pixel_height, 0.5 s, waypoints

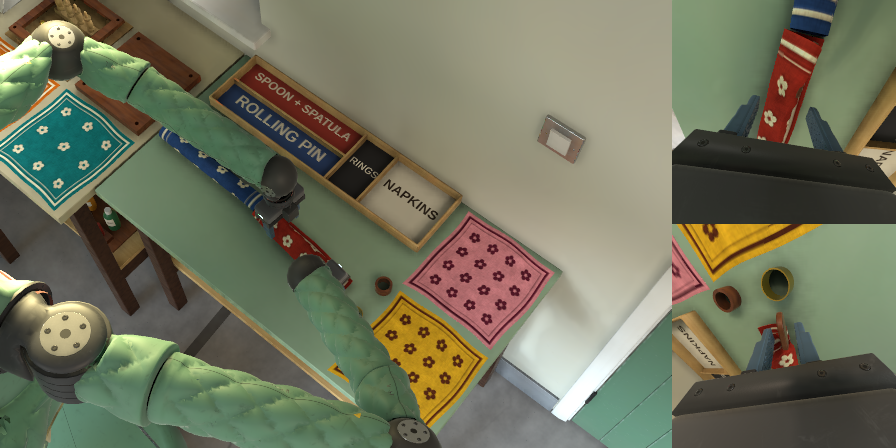R 0 1753 756, 24 95 22, -69 33 -64, 30. L -119 1748 933, 0 100 0, 70 -1 71, 66. Base. Camera 1809, 0 88 47, 100 0 0

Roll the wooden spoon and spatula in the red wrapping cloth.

R336295026501501499495 L267210061500509500513 B500500500
